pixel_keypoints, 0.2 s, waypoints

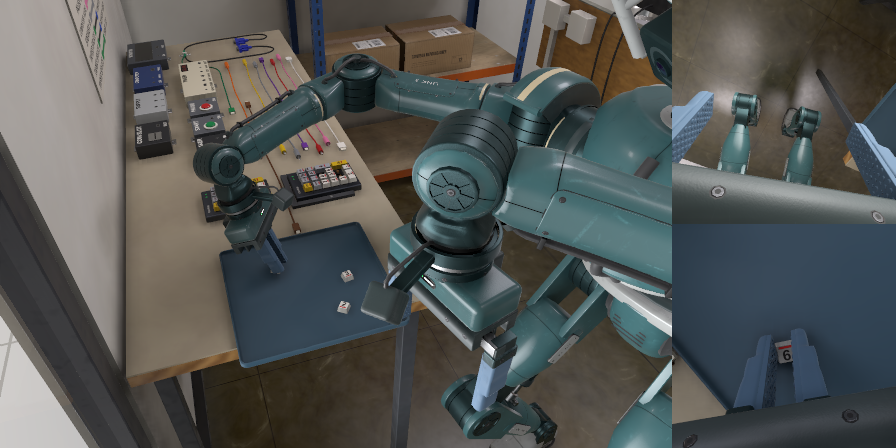R -101 65 929, 38 75 54, -17 63 -76, 14. L 98 118 506, 4 77 64, -53 -53 67, 110. Base. Camera 1465, -4 -77 -64

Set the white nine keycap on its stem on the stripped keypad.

R408468492443540490439556494 B500500500
